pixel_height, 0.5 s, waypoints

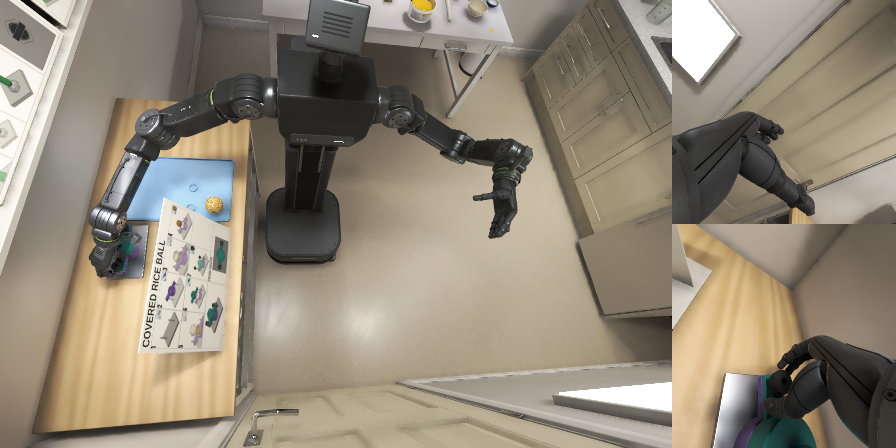R -538 1085 258, 0 100 1, -45 1 -89, 40, tips 12 13 104, 20 66 106, 5 65 105, -9 34 55, -18 33 49. L 466 638 306, -85 2 -52, -51 -20 83, 81, tips 13 10 103, 18 -89 104, 3 -89 105, -11 -90 102, -24 -88 86. Base. Camera 1161, 14 92 38, 99 -15 0

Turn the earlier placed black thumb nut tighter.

R116265077500409500501t500500500i501500500m500500500r500500499l500500501 L486215523500500500500 B500500500
